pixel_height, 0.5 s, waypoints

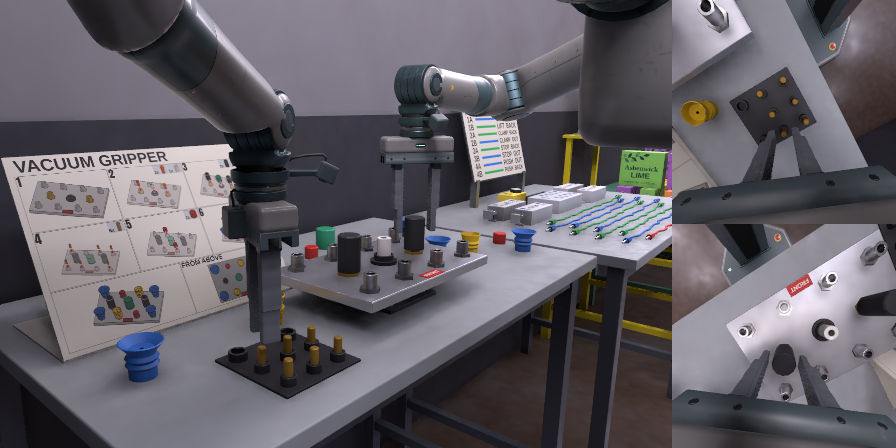R 150 223 1030, 1 100 0, -99 1 -15, 53. L -90 277 659, 0 100 0, 44 0 -90, 30. Base. Camera 340, 0 21 98, 100 0 0

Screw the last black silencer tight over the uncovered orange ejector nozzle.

R414223118499370500500 L264326063 B500500500
